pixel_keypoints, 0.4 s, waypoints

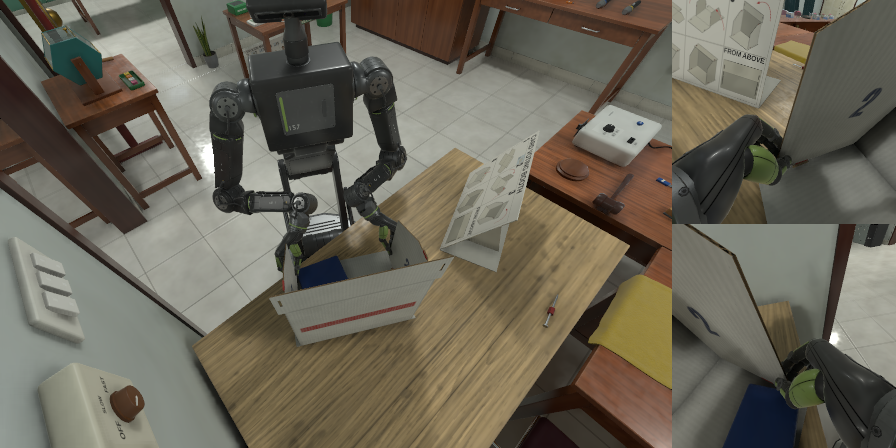R -128 155 976, 33 92 22, -93 35 -6, 0, tips 19 46 121, 22 58 125, 4 58 123, -12 52 121, -28 56 109. L 182 93 1006, 6 98 19, -99 8 -11, 0, tips 15 -44 121, 20 -56 124, 2 -57 124, -14 -56 123, -27 -53 108. Base. Camera 939, -5 -59 -80

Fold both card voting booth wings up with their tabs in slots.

R448519501465568501459572501t505533477i498481492m500492496r501500500l501500500 L553487501551541502557540502t505466478i500522490m502512493r500502499l500500500 B500500500
